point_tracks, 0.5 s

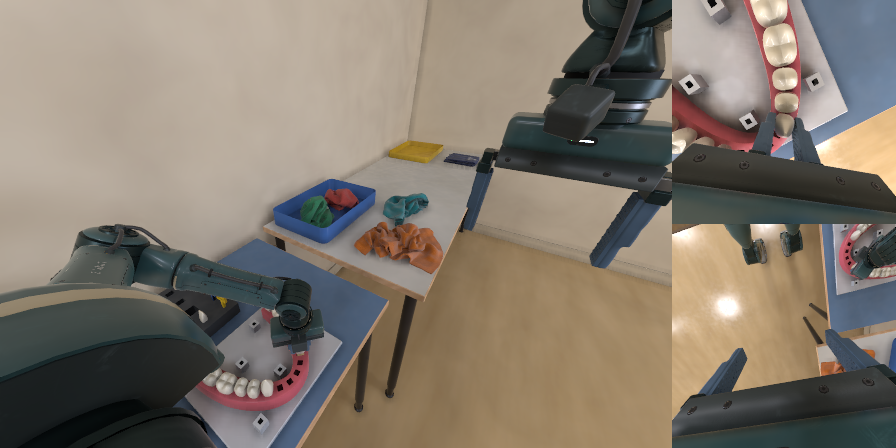R 219 12 276, 0 85 52, -82 -30 49, 110. L -89 301 603, -5 76 65, 97 -11 20, 24. Base. Camera 647, 0 -85 -52
0: (586.1, 118.6, 0.214)
1: (608.1, 254.2, 0.244)
2: (466.8, 216.6, 0.308)
10: (295.9, 321.3, 0.525)
11: (307.5, 343.7, 0.608)
12: (289.7, 347.5, 0.599)
base: (0.000, 0.000, 0.000)

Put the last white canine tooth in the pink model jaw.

0: (586.0, 118.7, 0.214)
1: (608.0, 254.2, 0.244)
2: (466.8, 216.6, 0.308)
10: (296.2, 324.6, 0.531)
11: (306.9, 346.4, 0.613)
12: (290.9, 349.9, 0.605)
